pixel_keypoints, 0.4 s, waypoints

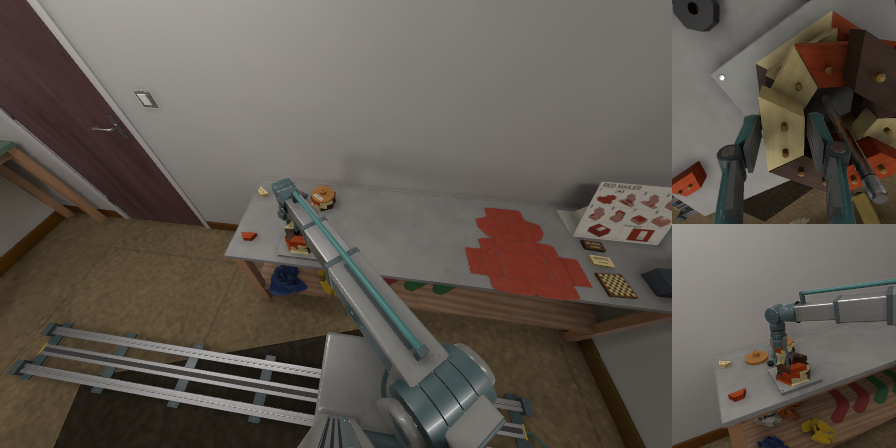R -195 6 1014, 0 60 80, 79 49 -37, 42. Base. Camera 898, 0 -60 -80

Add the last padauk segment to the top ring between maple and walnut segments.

R447466466448488471457499468
